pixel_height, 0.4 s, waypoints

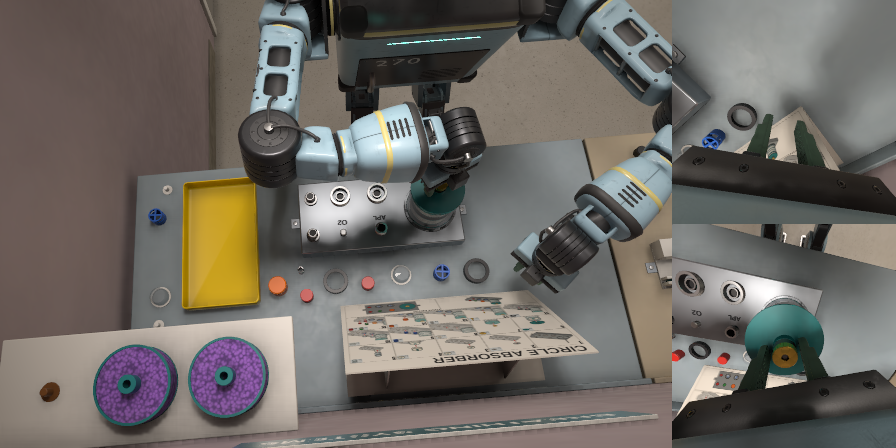R 187 956 390, 0 100 -1, 87 0 48, 39. L 374 1042 223, 0 100 0, 70 0 -72, 31. Base. Camera 1133, -2 95 31, 100 2 0

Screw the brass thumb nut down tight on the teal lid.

R439181190500500500500 L526272091 B500500500
